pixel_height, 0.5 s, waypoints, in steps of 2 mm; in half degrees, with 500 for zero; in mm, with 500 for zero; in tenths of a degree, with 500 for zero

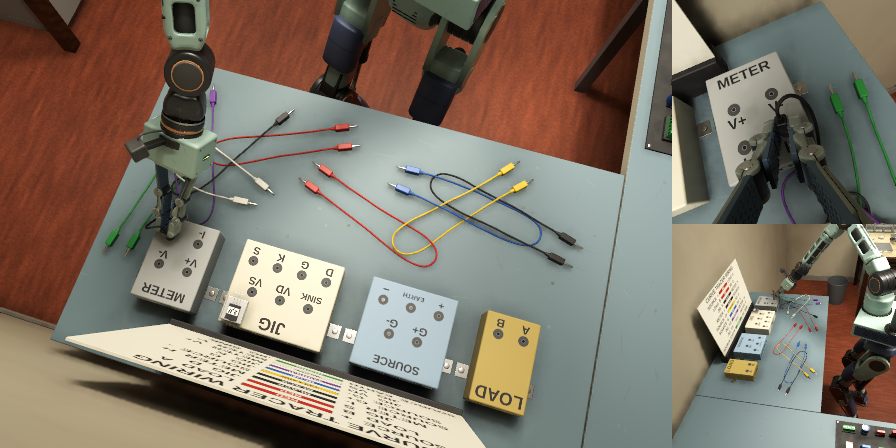R -297 886 280, -29 76 -58, -90 0 44, 11. Base. Camera 1772, -1 95 30, 100 1 0

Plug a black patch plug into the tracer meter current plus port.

R171225433501501498489 B500500500
